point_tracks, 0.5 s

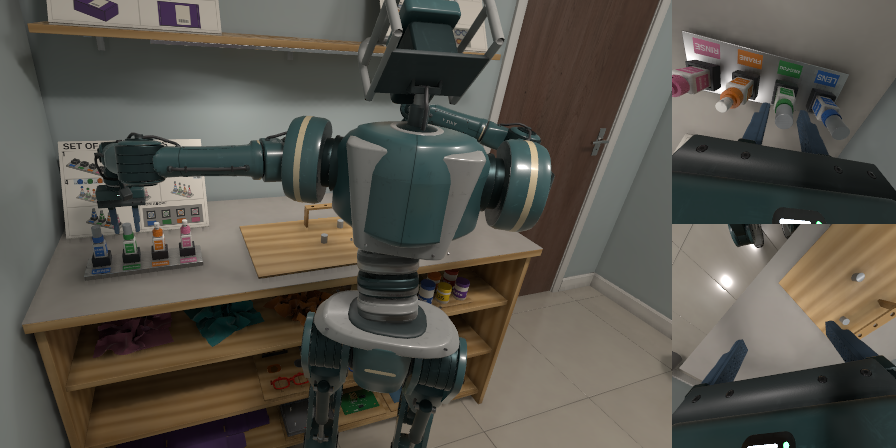R 197 -139 1228, -8 89 44, -98 -14 11, 110. L -570 10 1115, -8 89 46, -93 10 -36, 39. Base. Camera 663, 8 -89 -44
0: (406.6, 137.5, 1.175)
1: (422.2, 179.6, 1.221)
2: (378.9, 174.0, 1.236)
10: (119.1, 185.9, 1.060)
11: (114.1, 227.8, 1.104)
12: (138.1, 225.5, 1.125)
base: (0.000, 0.000, 0.000)

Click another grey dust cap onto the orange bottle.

0: (406.5, 137.6, 1.175)
1: (422.1, 179.6, 1.221)
2: (378.9, 174.1, 1.236)
10: (137.0, 166.8, 1.053)
11: (131.2, 210.1, 1.095)
12: (155.2, 207.4, 1.120)
